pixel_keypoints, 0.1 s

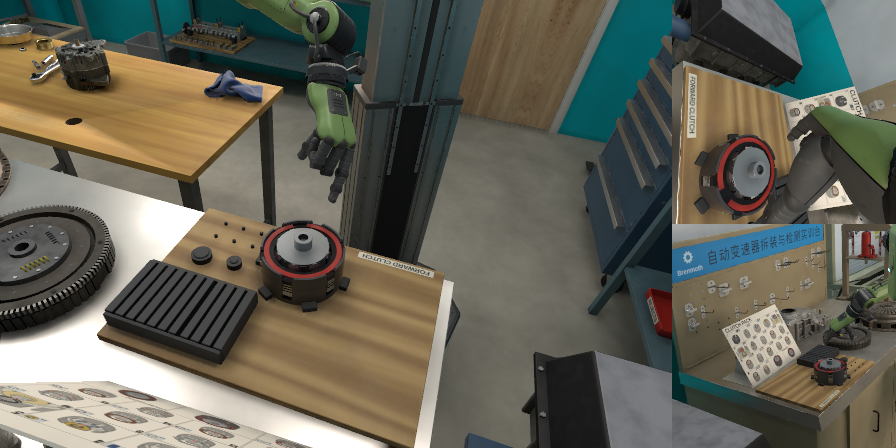R -30 -82 700, -41 75 52, 45 66 -61, 72, tips 15 -12 123, 16 105 124, 6 43 74, -10 40 66. Base. Camera 617, 7 -75 -66

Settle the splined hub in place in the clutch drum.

R517304505471381491499426507t500501500i500500500m500500500r500500499
